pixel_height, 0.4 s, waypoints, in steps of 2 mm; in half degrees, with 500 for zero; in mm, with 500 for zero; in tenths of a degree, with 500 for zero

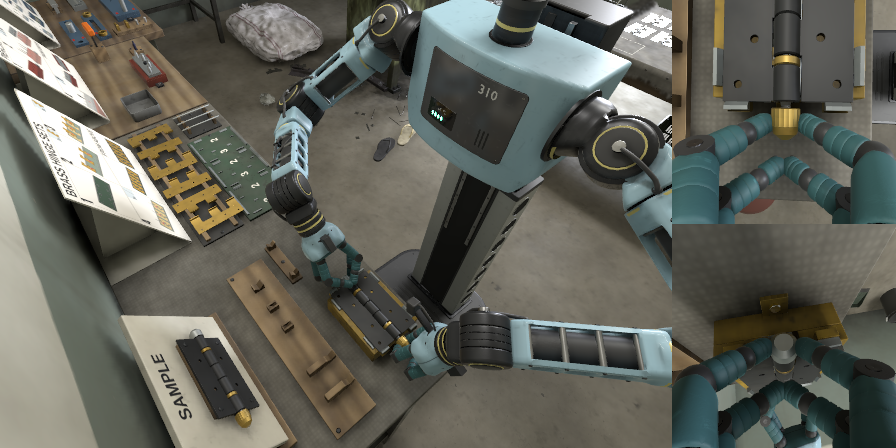R 28 684 390, 51 75 -42, 77 -19 61, 15, tips 18 -15 130, 19 15 130, -19 5 126, -19 -5 126. L 144 703 246, -28 93 25, 78 7 62, 15, tips 19 16 130, 19 -15 130, -19 -6 127, -19 6 127. Base. Camera 1565, 1 79 62, 100 -1 0

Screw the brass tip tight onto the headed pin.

R345280439521500473486t500522489i498466479m500480487r500521487 L410351432462501551486t500490497i500515494m500508496r500492496 B500500500
